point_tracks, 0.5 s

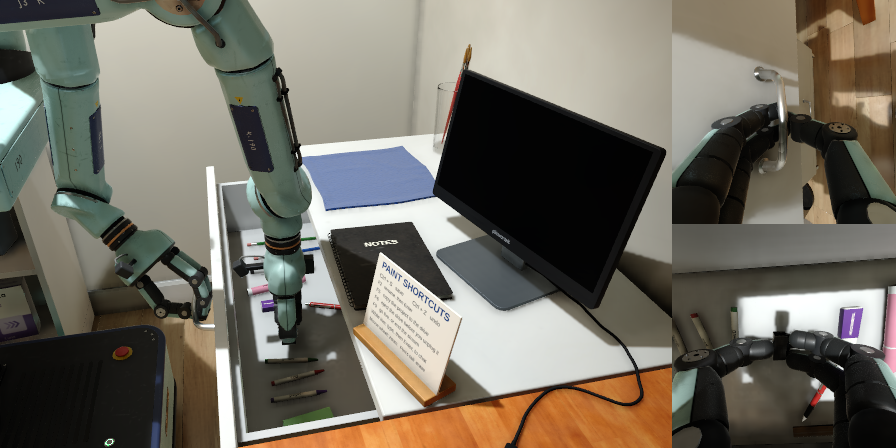R -86 188 1026, 1 86 52, -9 -51 85, 15, tips 0 -23 159, 15 15 160, -15 14 161. L -248 155 1019, 68 71 17, -73 66 19, 0, tips 0 5 174, 15 -5 176, -15 -2 175. Camera 714, 0 -85 -52
0: (284.2, 272.8, 0.964)
1: (287.9, 332.7, 1.011)
2: (287.5, 319.7, 1.041)
3: (0.000, -0.023, 0.159)
4: (0.015, 0.015, 0.160)
5: (-0.015, 0.014, 0.161)
10: (149.3, 262.0, 0.999)
11: (194.4, 311.9, 1.021)
12: (202.0, 305.0, 1.018)
13: (0.000, 0.005, 0.174)
14: (0.015, -0.005, 0.176)
15: (-0.015, -0.002, 0.175)

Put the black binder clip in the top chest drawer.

0: (284.0, 279.6, 0.968)
1: (288.3, 336.0, 1.022)
2: (286.8, 328.6, 1.039)
3: (0.000, -0.016, 0.155)
4: (0.015, 0.010, 0.157)
5: (-0.015, 0.007, 0.157)
10: (148.5, 260.9, 0.998)
11: (193.5, 311.1, 1.020)
12: (201.1, 304.2, 1.016)
13: (0.000, -0.019, 0.159)
14: (0.015, 0.017, 0.163)
15: (-0.015, 0.013, 0.167)
